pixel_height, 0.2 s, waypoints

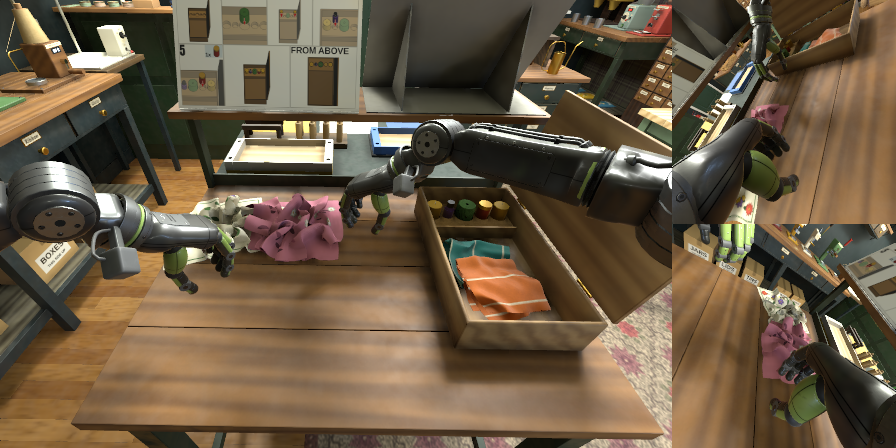R 59 402 474, 0 100 0, -89 0 46, 36, tips 15 22 124, 21 72 125, 4 72 125, -13 73 122, -27 74 110. L -199 384 321, -1 100 2, -71 1 -70, 36, tips 15 -21 125, 21 -72 125, 4 -72 125, -13 -73 122, -27 -75 109. Base. Head 0 40. Camera 538, 1 65 76, 100 -1 0

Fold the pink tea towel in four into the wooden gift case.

R347225119501484500499t500500500i500500500m500500499r500500500l500500500 L207276154500500500501t500500500m500500500r500501500l500500500 B500500500
